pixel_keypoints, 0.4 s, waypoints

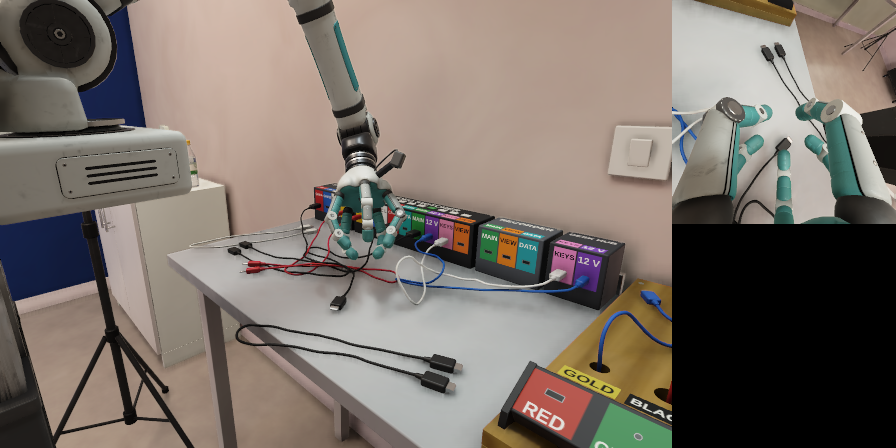R 52 34 694, 3 87 -50, -95 18 26, 55, tips 0 -36 147, 34 -11 147, 21 29 147, -21 29 147, -34 -11 147. Base. Camera 350, -3 -96 -29

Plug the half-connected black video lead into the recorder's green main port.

R522456509532540503495544522t500501500i500500500m500500500r500500500l500500500
